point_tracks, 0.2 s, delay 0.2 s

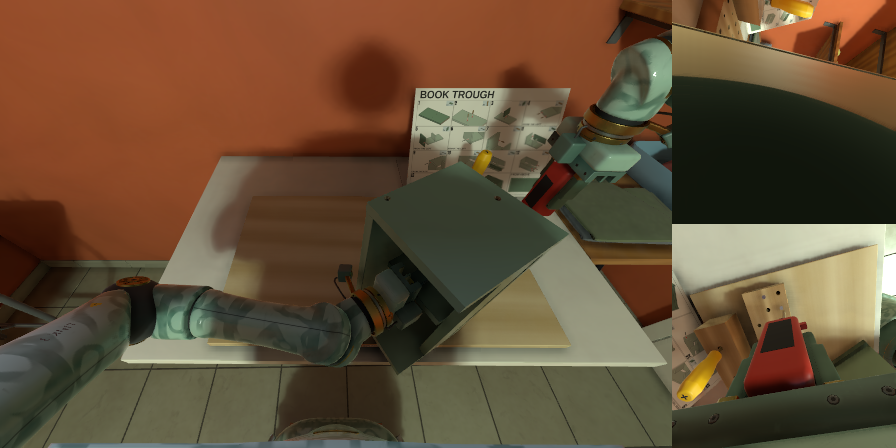R 395 -57 472, -1 64 77, -2 77 -64, 42. L 171 77 427, 87 -38 32, 0 -64 -77, 15. Base. Head 0 50. Camera 557, 0 -64 -77
0: (600.2, 133.3, 0.380)
1: (539.5, 181.0, 0.492)
2: (556.7, 204.1, 0.452)
10: (378.5, 303.5, 0.389)
11: (439.8, 263.5, 0.414)
12: (433.5, 273.8, 0.441)
base: (0.000, 0.000, 0.000)
head: (0.003, 0.872)

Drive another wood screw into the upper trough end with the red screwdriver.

0: (591.7, 140.8, 0.395)
1: (536.0, 187.0, 0.504)
2: (549.7, 206.1, 0.471)
10: (378.1, 305.4, 0.392)
11: (437.6, 267.7, 0.422)
12: (434.0, 273.5, 0.437)
